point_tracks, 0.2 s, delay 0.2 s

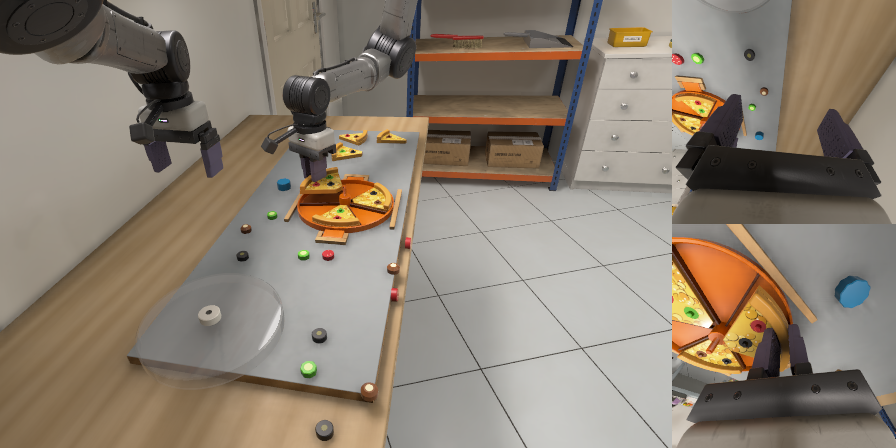R -47 -115 960, 7 84 54, -72 -33 60, 15. L -253 -102 732, 6 84 54, -95 -12 28, 94. Base. Camera 495, -6 -84 -54
0: (308.4, 119.6, 0.895)
1: (319.3, 173.6, 0.950)
2: (308.5, 169.5, 0.971)
10: (167.2, 92.6, 0.667)
11: (158.3, 160.6, 0.748)
12: (215.5, 165.8, 0.716)
base: (0.000, 0.000, 0.000)

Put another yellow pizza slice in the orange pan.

0: (307.8, 120.7, 0.895)
1: (317.3, 174.2, 0.952)
2: (309.1, 171.0, 0.968)
10: (167.5, 92.7, 0.667)
11: (158.7, 160.6, 0.749)
12: (215.9, 165.8, 0.717)
